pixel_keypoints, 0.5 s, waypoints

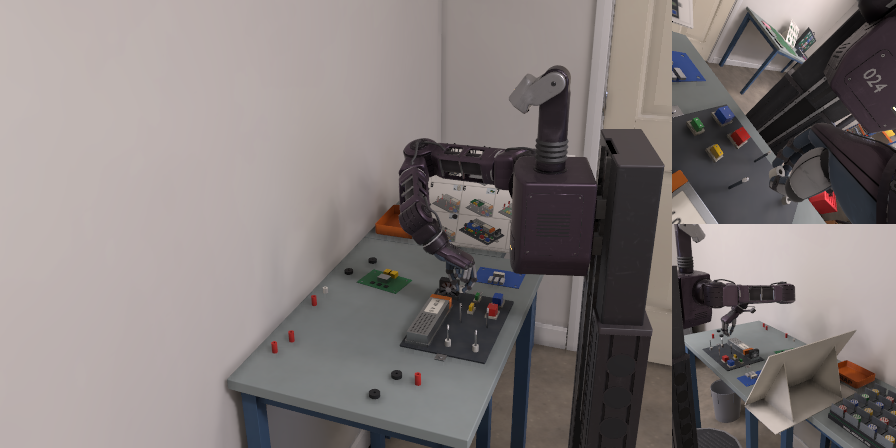R 300 149 1768, 10 95 31, 96 -1 -27, 6, tips 12 29 104, 20 49 105, 5 46 106, -9 36 47, -18 35 43. Base. Camera 992, -5 -91 -41

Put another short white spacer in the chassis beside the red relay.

R646540496646610495654608499t500510497i499495498m500495498r500500500l500500500 B500500500
